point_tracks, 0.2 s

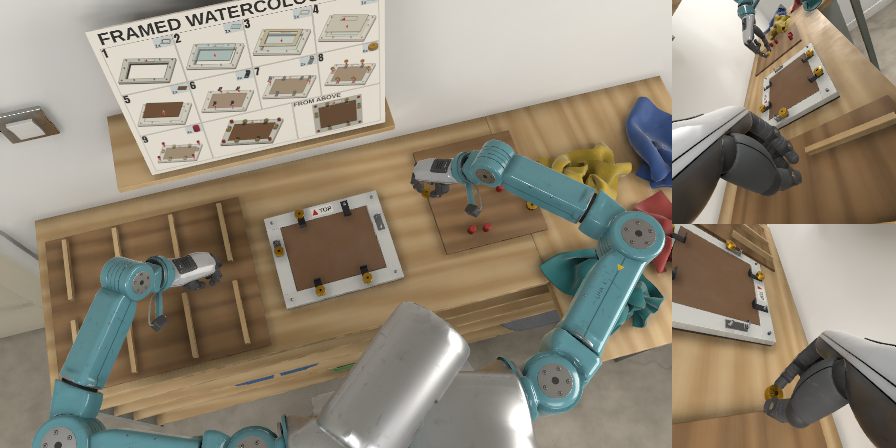R 199 -74 1398, 1 35 94, -91 -39 15, 8, tips 15 30 124, 16 60 126, 6 45 63. L -267 118 1294, 0 35 93, -81 54 -21, 5, tips 15 -37 125, 24 -57 125, 6 -57 126. Base. Camera 2159, 0 -36 -93
0: (432.6, 165.7, 1.286)
1: (431.0, 191.8, 1.396)
2: (419.4, 187.1, 1.400)
3: (0.015, 0.030, 0.124)
4: (0.016, 0.060, 0.126)
5: (0.006, 0.045, 0.063)
10: (192.1, 263.2, 1.181)
11: (199.2, 284.1, 1.291)
12: (209.8, 277.0, 1.296)
13: (0.015, -0.037, 0.125)
14: (0.024, -0.057, 0.125)
15: (0.006, -0.057, 0.126)
base: (0.000, 0.000, 0.000)

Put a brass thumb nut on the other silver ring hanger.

0: (408.2, 181.9, 1.273)
1: (406.6, 206.0, 1.384)
2: (397.9, 203.1, 1.386)
3: (0.016, 0.041, 0.122)
4: (0.017, 0.049, 0.123)
10: (192.1, 263.3, 1.182)
11: (199.2, 284.1, 1.291)
12: (209.8, 277.1, 1.297)
